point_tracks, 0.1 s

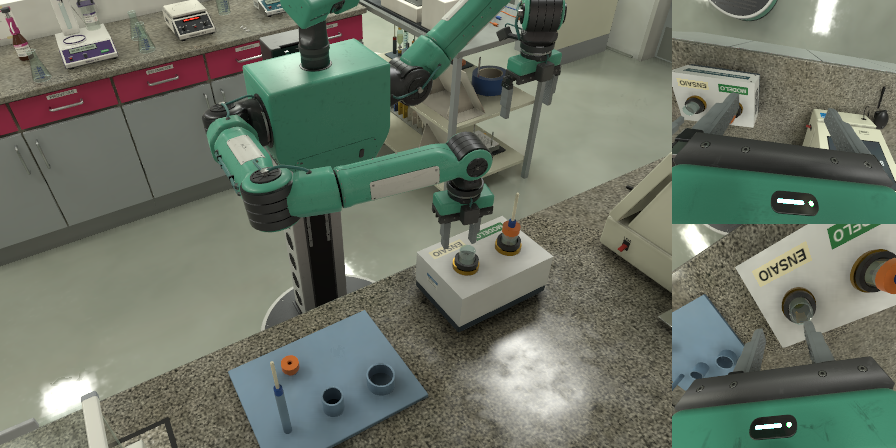R 258 32 1135, 6 76 65, 98 -18 12, 50. L 436 -271 1237, 6 77 64, 90 -32 29, 110. Base. Camera 981, -7 -77 -64
0: (462.8, 192.9, 1.057)
1: (442.0, 241.4, 1.131)
2: (473.4, 235.2, 1.139)
10: (534.5, 54.0, 1.160)
11: (547.8, 97.6, 1.255)
12: (502.4, 112.0, 1.218)
base: (0.000, 0.000, 0.000)

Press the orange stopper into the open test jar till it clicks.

0: (441.1, 199.8, 1.040)
1: (418.9, 249.1, 1.113)
2: (455.5, 241.8, 1.123)
10: (534.0, 54.1, 1.159)
11: (547.5, 97.6, 1.254)
12: (502.0, 112.1, 1.217)
